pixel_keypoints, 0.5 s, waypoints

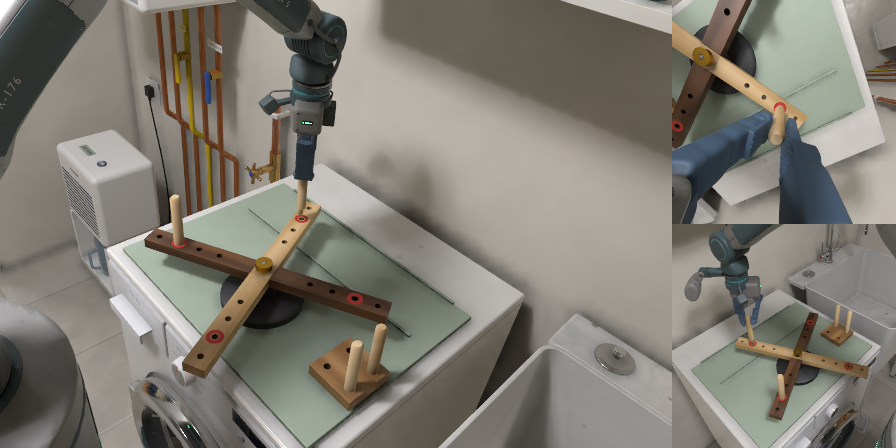R -58 -101 1005, -10 79 60, 2 -60 80, 16. Camera 716, 10 -79 -60

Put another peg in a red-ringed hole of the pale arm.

R472338508467430514467421501
